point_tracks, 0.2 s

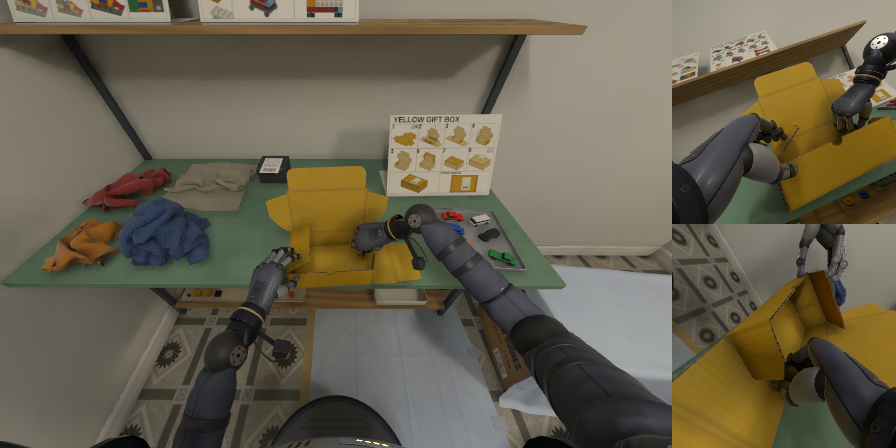R 85 84 695, -7 39 92, -99 7 -11, 0, tips 16 40 123, 22 53 126, 4 50 125, -12 48 121, -27 48 109. L -104 122 572, 40 -4 91, -2 100 5, 45, tips 16 -28 126, 20 -85 127, 4 -92 126, -12 -96 122, -28 -96 106. Base. Head 0 46. Camera 576, 0 -70 -71
0: (370.8, 237.5, 0.585)
1: (365.6, 249.8, 0.696)
2: (359.3, 250.3, 0.694)
3: (0.016, 0.040, 0.123)
4: (0.022, 0.053, 0.126)
5: (0.004, 0.050, 0.125)
6: (-0.012, 0.048, 0.121)
7: (-0.027, 0.048, 0.109)
10: (261.4, 284.1, 0.463)
11: (294.3, 283.2, 0.574)
12: (294.5, 258.0, 0.571)
13: (0.016, -0.028, 0.126)
14: (0.020, -0.085, 0.127)
15: (0.004, -0.092, 0.126)
16: (-0.012, -0.096, 0.122)
17: (-0.028, -0.096, 0.106)
base: (0.000, 0.000, 0.000)
head: (0.001, 0.799)

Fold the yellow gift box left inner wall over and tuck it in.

0: (370.1, 240.5, 0.597)
1: (365.6, 252.8, 0.708)
2: (359.4, 253.4, 0.706)
3: (0.020, 0.072, 0.106)
4: (0.019, 0.032, 0.115)
5: (0.005, 0.042, 0.120)
6: (-0.012, 0.046, 0.119)
10: (262.7, 283.8, 0.468)
11: (295.2, 277.4, 0.579)
12: (295.0, 260.9, 0.576)
13: (0.016, -0.035, 0.121)
14: (0.021, -0.065, 0.123)
15: (0.004, -0.073, 0.124)
16: (-0.012, -0.082, 0.122)
17: (-0.028, -0.083, 0.109)
